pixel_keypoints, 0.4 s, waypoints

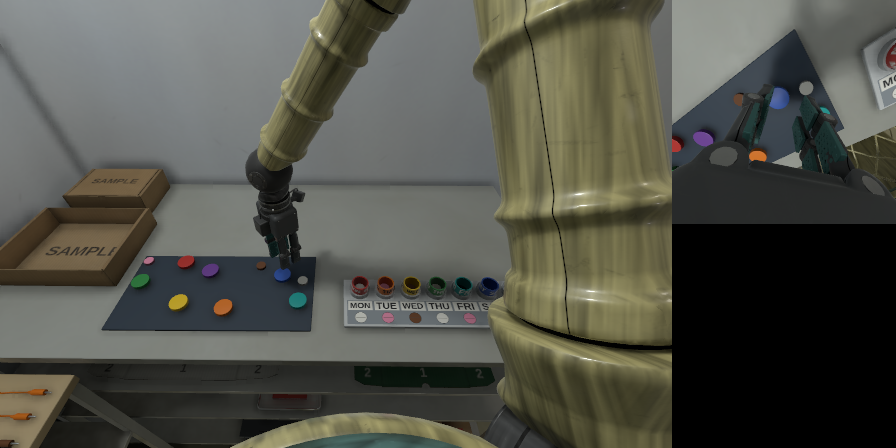R -123 69 726, 1 74 67, 64 51 -57, 37. Base. Head -24 42. Camera 638, 0 -74 -67

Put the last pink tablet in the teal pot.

R376476521385523519394543520 B500500500 E501500
